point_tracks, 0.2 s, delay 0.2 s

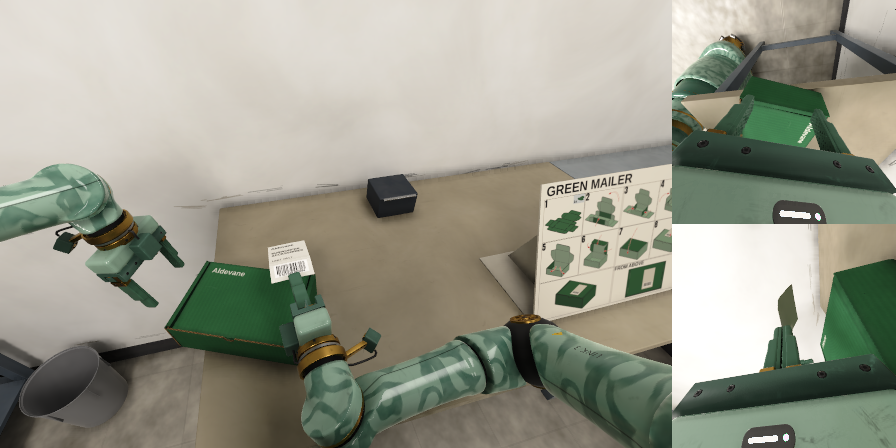R -69 100 484, -36 -64 68, 0 73 69, 0. L -330 109 536, 21 73 65, 13 -68 72, 80. Base. Camera 569, 0 -73 -68
0: (316.4, 345.5, 0.403)
1: (294.4, 277.1, 0.478)
2: (295.5, 283.9, 0.491)
10: (118.2, 236.1, 0.457)
11: (176.9, 259.5, 0.572)
12: (146.8, 303.0, 0.500)
base: (0.000, 0.000, 0.000)

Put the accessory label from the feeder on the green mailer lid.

0: (316.5, 345.6, 0.403)
1: (294.5, 277.2, 0.478)
2: (295.6, 283.9, 0.491)
10: (141.7, 263.6, 0.501)
11: (192.1, 279.7, 0.617)
12: (164.9, 323.6, 0.543)
